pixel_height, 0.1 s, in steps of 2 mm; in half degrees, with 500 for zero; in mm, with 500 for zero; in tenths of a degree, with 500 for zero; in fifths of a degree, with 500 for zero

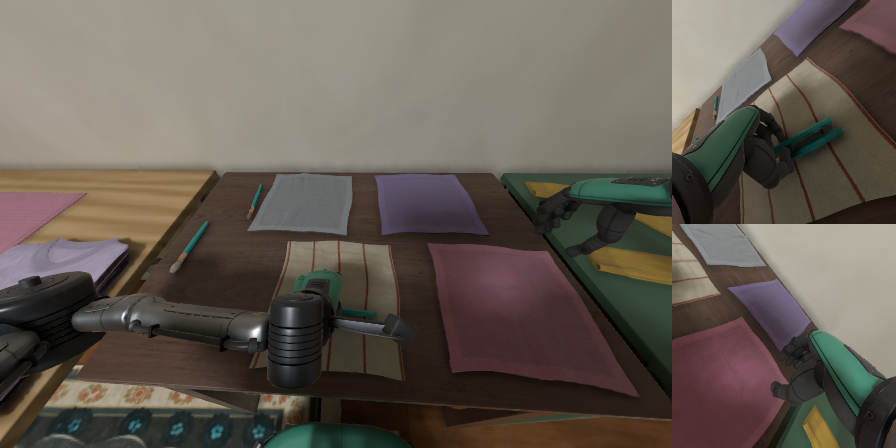R 361 293 244, 1 100 0, -30 0 95, 35, tips 15 22 124, 21 72 125, 4 72 125, -12 73 122, -28 75 109. L -22 414 178, 0 100 1, -7 1 -100, 2, tips 17 -34 107, 19 -57 108, 6 -45 64, -10 -41 58, -22 -41 53. Base. Head 3 32. Camera 1197, -2 71 70, 100 3 0

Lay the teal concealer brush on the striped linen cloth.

R558237452500500500501t500500500i500500500r500500500l500500500 L331310391500500500502t500501500i500499500m500500500r500500500l500500500
